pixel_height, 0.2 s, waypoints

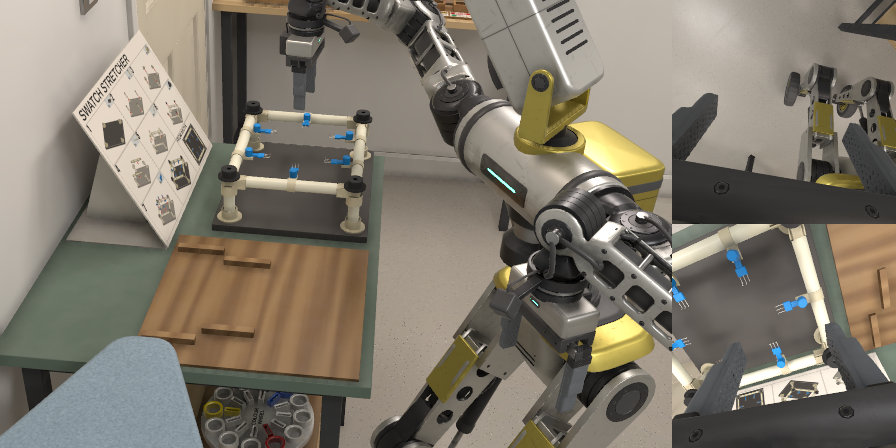R -24 654 1489, 1 100 1, -20 1 -98, 70. L 279 696 804, 0 100 0, -40 0 92, 110. Base. Camera 920, 3 53 85, 100 -5 0

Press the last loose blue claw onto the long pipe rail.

done
